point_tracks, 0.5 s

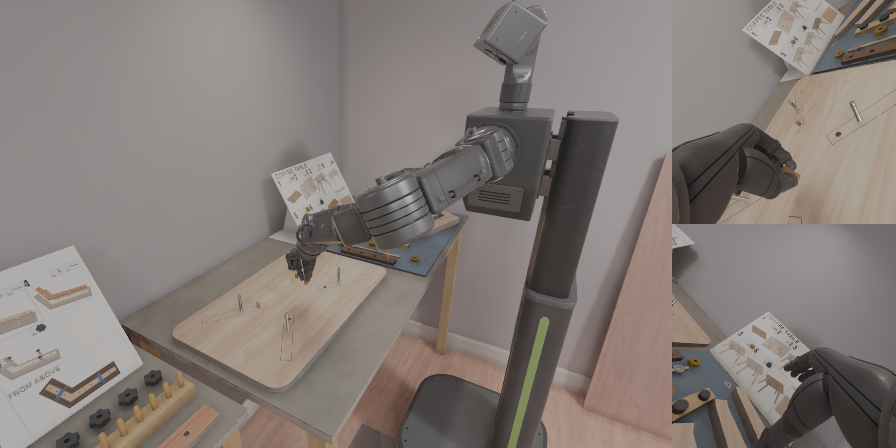R 239 -130 1360, -50 74 45, -84 -55 -1, 81, tips 13 -10 103, 18 89 104, 3 90 105, -11 90 102, -24 88 86. L -78 139 944, 1 92 39, 55 32 -77, 1, tips 13 -33 104, 20 -47 106, 5 -46 105, -8 -35 48, -19 -35 43. Base. Camera 605, -1 -92 -39
0: (417.0, 162.8, 1.307)
1: (409.1, 196.1, 1.361)
2: (387.0, 181.5, 1.360)
3: (0.013, -0.010, 0.103)
4: (0.018, 0.089, 0.104)
5: (0.003, 0.090, 0.105)
6: (-0.011, 0.090, 0.102)
7: (-0.024, 0.088, 0.086)
10: (303.0, 234.5, 0.897)
11: (307.1, 277.7, 0.936)
12: (303.2, 274.2, 0.953)
13: (0.013, -0.033, 0.104)
14: (0.020, -0.047, 0.106)
15: (0.005, -0.046, 0.105)
16: (-0.008, -0.035, 0.048)
17: (-0.019, -0.035, 0.043)
base: (0.000, 0.000, 0.000)

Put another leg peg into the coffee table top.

0: (416.9, 162.9, 1.307)
1: (409.0, 196.1, 1.361)
2: (386.9, 181.5, 1.360)
10: (283.7, 264.0, 0.863)
11: (288.4, 307.7, 0.901)
12: (284.8, 303.9, 0.917)
13: (0.014, -0.041, 0.102)
14: (0.019, -0.042, 0.104)
15: (0.005, -0.043, 0.103)
16: (-0.008, -0.036, 0.047)
17: (-0.018, -0.035, 0.043)
